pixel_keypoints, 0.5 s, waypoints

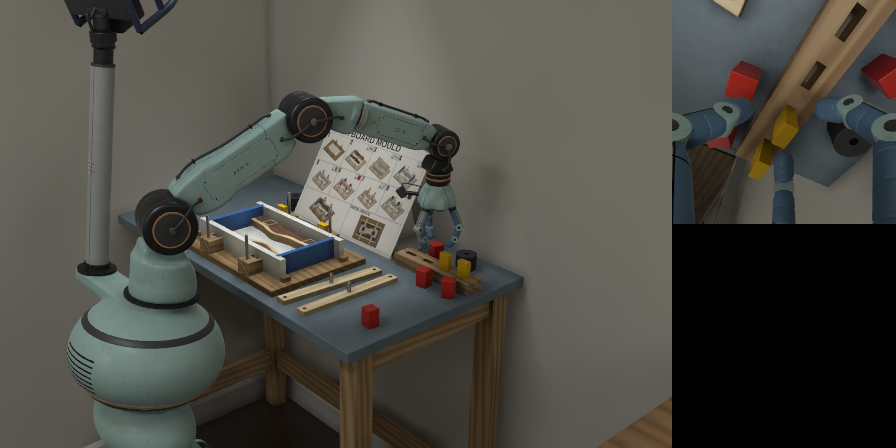R 244 39 2111, 0 93 37, 76 -24 61, 56, tips 0 -36 146, 31 18 146, -31 18 146. Base. Camera 931, 0 -93 -37

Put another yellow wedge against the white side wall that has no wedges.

R609460496598534497616522495t500501500i500500500m500500500
